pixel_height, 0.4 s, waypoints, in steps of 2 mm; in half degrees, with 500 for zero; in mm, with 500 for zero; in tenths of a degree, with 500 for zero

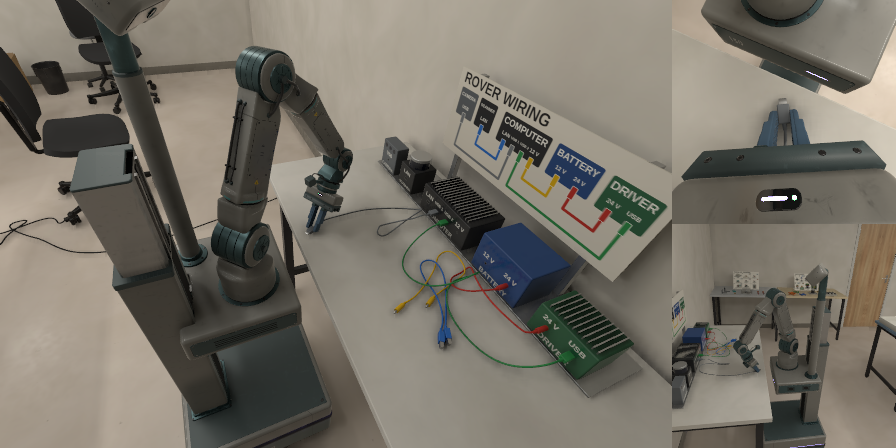R -38 724 786, -30 87 -39, -79 0 62, 17. Base. Camera 1540, 3 67 74, 100 -4 0

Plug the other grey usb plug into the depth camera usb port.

R314220415501489500492 B500500500
